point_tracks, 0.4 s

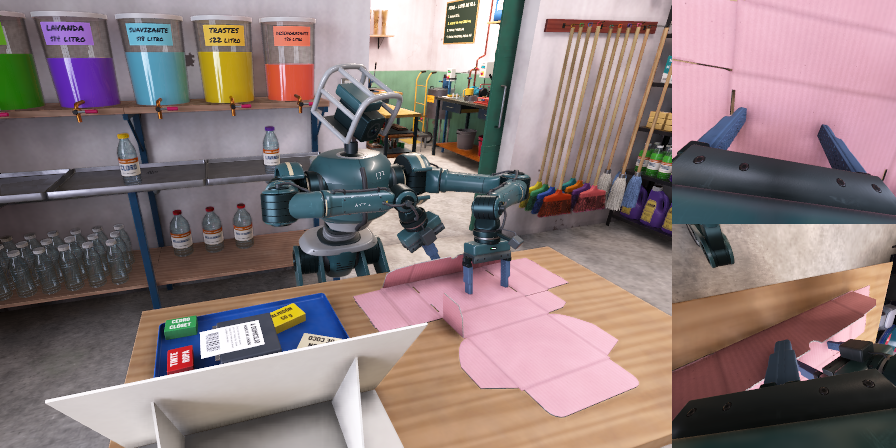R 269 91 1063, 50 74 44, 80 -59 8, 0. L 398 162 1034, 7 98 19, -95 12 -28, 100. Base. Camera 1429, 0 -92 -40
0: (415.9, 223.7, 1.010)
1: (431.2, 258.8, 1.062)
2: (437.0, 254.4, 1.064)
10: (486.1, 240.4, 1.012)
11: (466.3, 288.3, 1.018)
12: (504.9, 280.9, 1.051)
base: (0.000, 0.000, 0.000)

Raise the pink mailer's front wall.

0: (415.3, 231.5, 0.996)
1: (433.4, 265.0, 1.048)
2: (439.1, 260.2, 1.049)
10: (485.9, 243.9, 1.017)
11: (465.3, 291.2, 1.024)
12: (503.7, 284.3, 1.057)
